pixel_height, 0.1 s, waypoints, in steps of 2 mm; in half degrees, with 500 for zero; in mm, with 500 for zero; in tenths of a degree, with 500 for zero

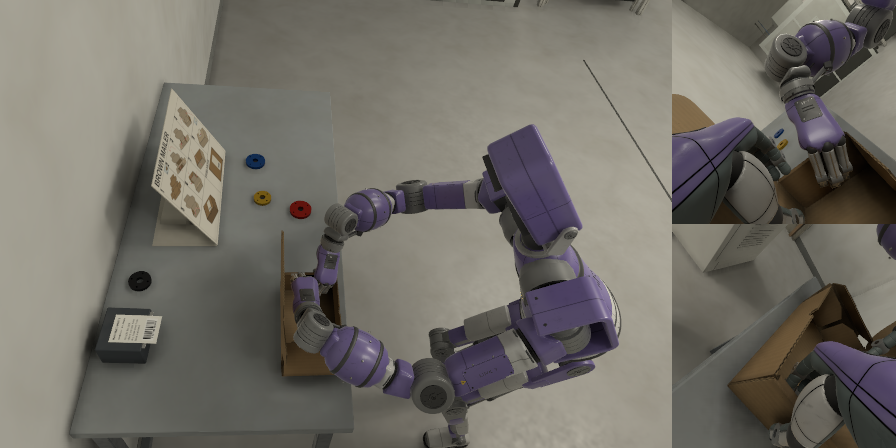R 72 1232 795, -39 91 14, 9 19 -98, 21, tips 13 29 124, 21 65 124, 4 64 124, -12 63 121. L 39 1145 694, -13 91 39, 9 40 -91, 40, tips 15 -19 124, 21 -74 126, 4 -75 125, -13 -76 121. Base. Camera 2054, 8 77 63, 99 -11 0

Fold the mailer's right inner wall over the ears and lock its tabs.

R316272432480504490512t501492501i500508502m500508501r500510500 L310321460475501505501t500500500i500499500m500500500r500500500 B500500500
